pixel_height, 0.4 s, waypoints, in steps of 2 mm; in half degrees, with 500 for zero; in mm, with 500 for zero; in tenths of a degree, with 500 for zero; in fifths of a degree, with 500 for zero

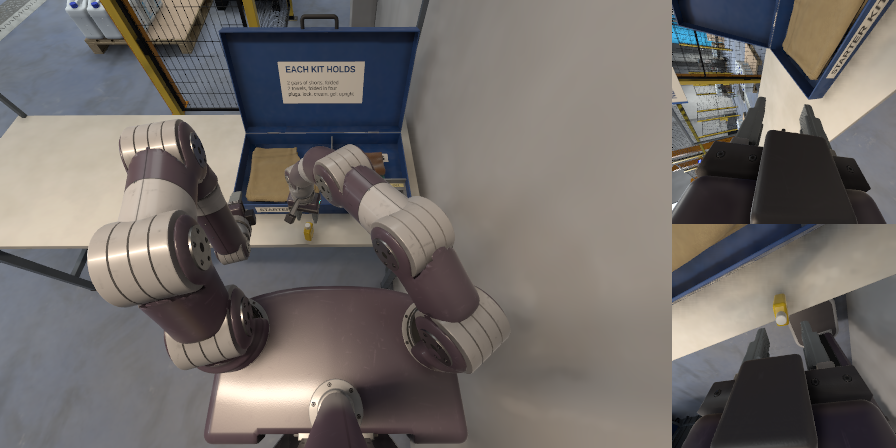R -96 798 449, 1 100 -1, 98 -1 -20, 47. L -283 676 423, -22 49 84, 12 87 -48, 51. Base. Head 0 62. Camera 1745, 0 88 47, 100 0 0

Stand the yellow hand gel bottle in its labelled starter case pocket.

R308228422500500500500 L239203535 B500500500
